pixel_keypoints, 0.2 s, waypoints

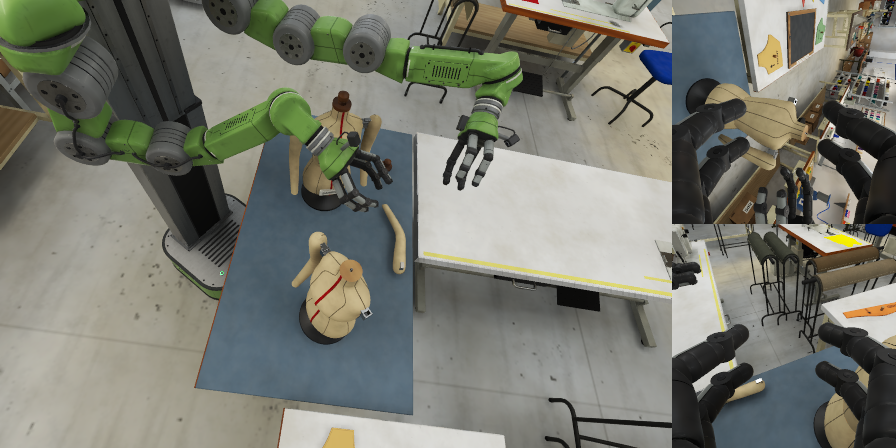R 87 -68 728, 73 64 24, -48 73 -49, 55, tips 19 -36 146, 18 36 146, -18 36 146, -18 -36 146. L 279 -99 733, -34 94 1, 1 2 -100, 61, tips 19 38 146, 18 -39 146, -18 -38 147, -18 39 146. Base. Camera 1049, 15 -47 -87

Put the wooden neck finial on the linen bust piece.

R499396500546434503530471498t500500500i500500500m500500500r500500500 L632346592619416614607417609t500500500m500500500r500500500 B500500500
